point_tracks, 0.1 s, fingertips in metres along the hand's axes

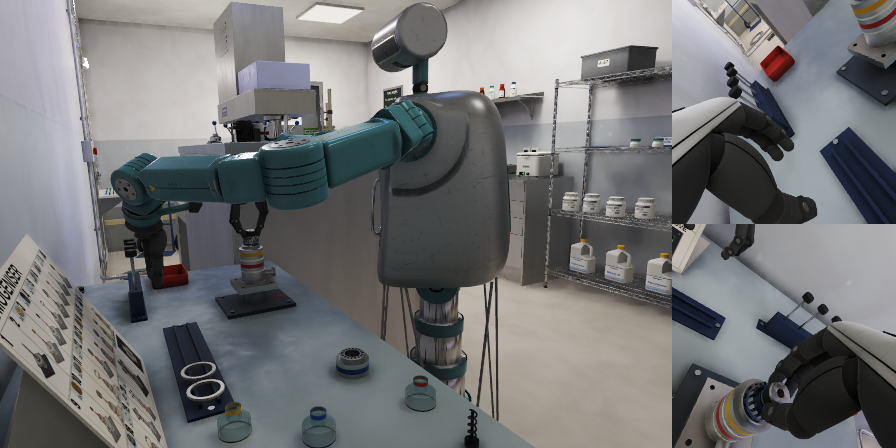R -211 19 1100, 4 98 18, -99 6 -16, 15, tips 14 32 124, 23 63 125, 6 61 124. L -351 100 867, 3 98 17, 44 14 -88, 52, tips 15 -13 125, 24 -80 126, 7 -80 126. Base. Camera 393, -3 -98 -18
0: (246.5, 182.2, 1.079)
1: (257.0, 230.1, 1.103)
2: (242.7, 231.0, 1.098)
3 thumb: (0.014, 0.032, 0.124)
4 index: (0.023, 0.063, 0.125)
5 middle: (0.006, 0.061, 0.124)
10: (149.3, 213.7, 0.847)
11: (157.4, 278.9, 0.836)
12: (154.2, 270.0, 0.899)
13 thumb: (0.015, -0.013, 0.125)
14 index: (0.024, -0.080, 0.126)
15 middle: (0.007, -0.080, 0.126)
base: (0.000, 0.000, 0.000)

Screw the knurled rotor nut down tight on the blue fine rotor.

0: (246.1, 181.8, 1.079)
1: (253.5, 230.3, 1.096)
2: (245.1, 230.1, 1.103)
4 index: (0.024, 0.064, 0.125)
5 middle: (0.006, 0.062, 0.124)
10: (149.1, 213.6, 0.846)
11: (157.3, 278.9, 0.835)
12: (154.0, 269.9, 0.899)
14 index: (0.024, -0.081, 0.126)
